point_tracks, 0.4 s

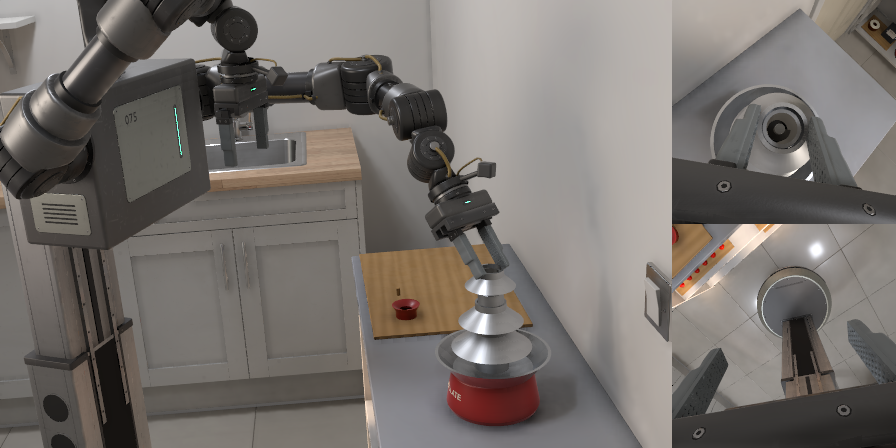R -154 -128 1529, 7 94 32, -37 33 -87, 110. L 247 68 1416, 43 87 -25, -80 24 -55, 43. Base. Camera 791, -7 -94 -32
0: (238.7, 80.3, 1.490)
1: (262.7, 140.1, 1.585)
2: (228.3, 159.0, 1.472)
10: (454.0, 201.1, 1.446)
11: (474.8, 270.6, 1.399)
12: (502.3, 260.1, 1.433)
base: (0.000, 0.000, 0.000)

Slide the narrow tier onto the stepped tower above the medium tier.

0: (238.8, 80.4, 1.490)
1: (262.7, 140.1, 1.585)
2: (228.4, 159.0, 1.472)
10: (454.7, 213.7, 1.454)
11: (477.8, 282.3, 1.409)
12: (500.6, 273.4, 1.438)
